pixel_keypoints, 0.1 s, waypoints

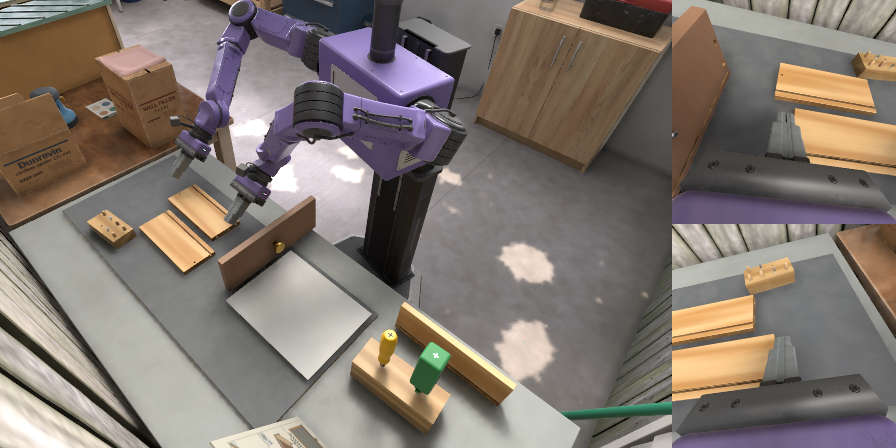R -476 -150 1180, -56 83 4, -73 -52 44, 0. L -282 -14 1067, -56 83 5, -73 -52 44, 0. Base. Camera 1624, 4 -67 -74

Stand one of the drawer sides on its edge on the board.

R363380510344433509339426513 L418441514392492516397500513 B500500499
